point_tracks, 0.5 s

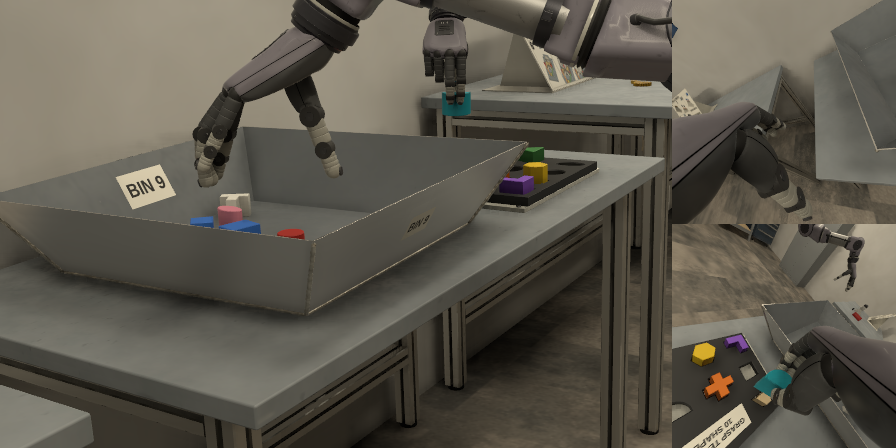R 216 -231 1773, 5 96 27, -13 27 -95, 20, tips 15 29 124, 22 65 125, 5 64 125, -12 43 56, -28 40 51. L -62 -54 956, 6 96 26, 99 -3 -10, 96, tips 15 12 123, 26 -105 124, 5 -106 125, -16 -106 122, -40 -102 103. Base. Camera 1149, -6 -96 -26
0: (453.8, 26.6, 1.741)
1: (455.3, 92.7, 1.792)
2: (455.1, 96.0, 1.754)
3: (0.015, 0.029, 0.124)
4: (0.022, 0.065, 0.125)
5: (0.005, 0.064, 0.125)
6: (-0.012, 0.043, 0.056)
7: (-0.028, 0.040, 0.051)
10: (261.9, 42.1, 0.925)
11: (330.8, 165.0, 0.950)
12: (212.7, 169.4, 0.962)
13: (0.015, 0.012, 0.123)
14: (0.026, -0.105, 0.124)
15: (0.005, -0.106, 0.125)
16: (-0.016, -0.106, 0.122)
17: (-0.040, -0.102, 0.103)
base: (0.000, 0.000, 0.000)

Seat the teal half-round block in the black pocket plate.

0: (490.6, 38.7, 1.784)
1: (487.8, 104.0, 1.827)
2: (496.6, 105.3, 1.806)
3: (0.017, 0.043, 0.120)
4: (0.021, 0.057, 0.123)
5: (0.005, 0.056, 0.122)
7: (-0.027, 0.040, 0.051)
